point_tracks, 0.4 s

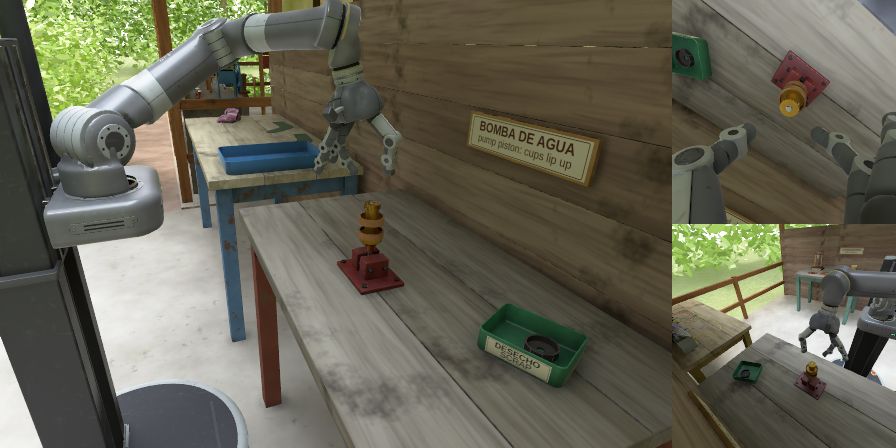R 71 -125 897, 25 88 40, -78 -6 62, 68, tips 0 -47 175, 30 119 162, 0 45 178, -30 121 160. Camera 1334, 1 -92 -40
0: (355.4, 109.0, 0.849)
1: (386.0, 164.1, 0.869)
2: (351.7, 165.1, 0.924)
3: (0.000, -0.047, 0.175)
4: (0.030, 0.119, 0.162)
5: (0.000, 0.045, 0.178)
6: (-0.030, 0.121, 0.160)

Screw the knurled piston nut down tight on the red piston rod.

0: (338.3, 98.6, 0.840)
1: (379.1, 147.5, 0.864)
2: (341.6, 157.8, 0.908)
3: (0.000, -0.048, 0.175)
4: (0.030, 0.124, 0.158)
5: (0.000, 0.046, 0.178)
6: (-0.030, 0.125, 0.157)
